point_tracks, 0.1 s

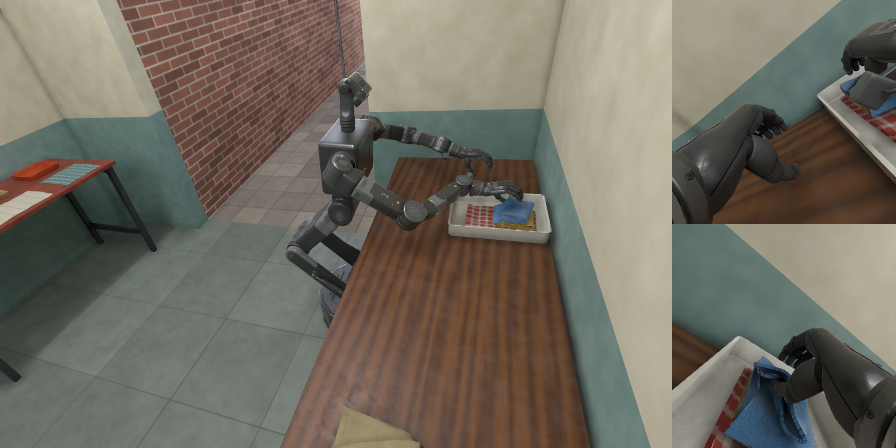R 745 -103 1520, 76 61 22, 59 -50 -64, 32, tips 15 23 124, 21 70 125, 4 70 125, -13 71 122, -27 73 109. L 680 -250 1695, 57 76 30, -75 33 57, 59, tips 15 -10 125, 21 -84 126, 4 -84 126, -13 -84 122, -27 -86 109. Base. Camera 986, -13 -80 -58
0: (493.9, 180.1, 1.493)
1: (507.3, 201.8, 1.536)
2: (518.5, 195.1, 1.503)
3: (0.015, 0.023, 0.124)
4: (0.021, 0.070, 0.125)
5: (0.004, 0.070, 0.125)
6: (-0.013, 0.071, 0.122)
7: (-0.027, 0.073, 0.109)
10: (468.8, 148.2, 1.659)
11: (472.5, 172.9, 1.718)
12: (489.0, 165.8, 1.673)
13: (0.015, -0.010, 0.125)
14: (0.021, -0.084, 0.126)
15: (0.004, -0.084, 0.126)
16: (-0.013, -0.084, 0.122)
17: (-0.027, -0.086, 0.109)
base: (0.000, 0.000, 0.000)

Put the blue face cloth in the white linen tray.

0: (493.4, 179.9, 1.492)
1: (505.7, 202.1, 1.538)
2: (517.8, 195.2, 1.503)
3: (0.015, 0.022, 0.124)
4: (0.021, 0.072, 0.125)
5: (0.004, 0.072, 0.125)
6: (-0.013, 0.073, 0.122)
7: (-0.027, 0.075, 0.109)
